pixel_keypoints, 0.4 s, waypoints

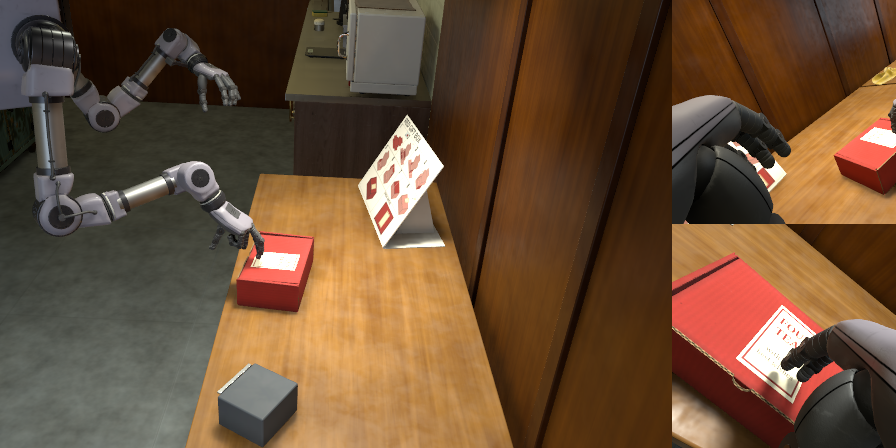R -255 64 1648, -13 86 49, 99 14 2, 96, tips 15 -13 123, 26 106 124, 5 106 125, -11 40 66, -27 38 59. L -359 -358 1933, 15 99 5, -82 10 56, 78, tips 15 0 125, 25 -93 125, 5 -93 125, -15 -93 122, -38 -93 107. Base. Camera 1763, 5 -87 -49

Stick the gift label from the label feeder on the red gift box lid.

R403474500374527499418541500t500500500i500500500m500499500r500500500l500500500 L373261500370326499391317501t500500500m500500500r500500500l500500500 B500500501
